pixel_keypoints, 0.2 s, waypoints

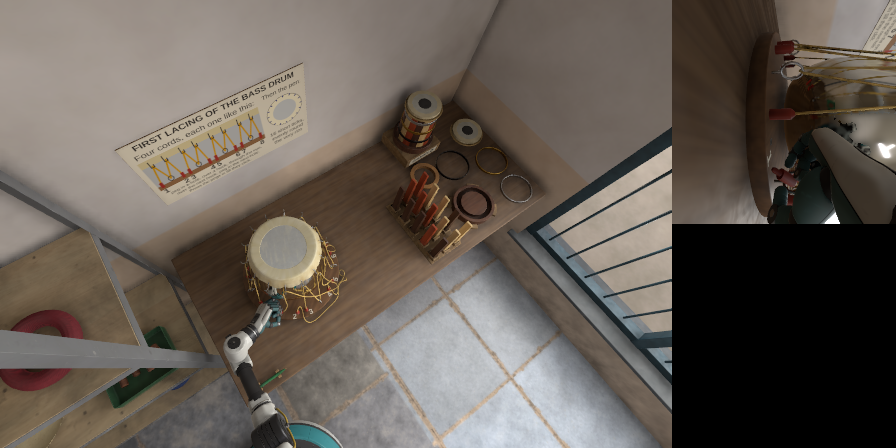R -211 340 1338, 73 10 67, -2 -99 16, 14, tips 17 27 106, 17 67 108, 6 43 74, -10 40 66, -22 39 60. Base. Camera 1405, 3 -38 -92

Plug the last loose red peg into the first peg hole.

R418633501446634502446625500t500500500i500499500m500500500r500500500l500500500 B500500500
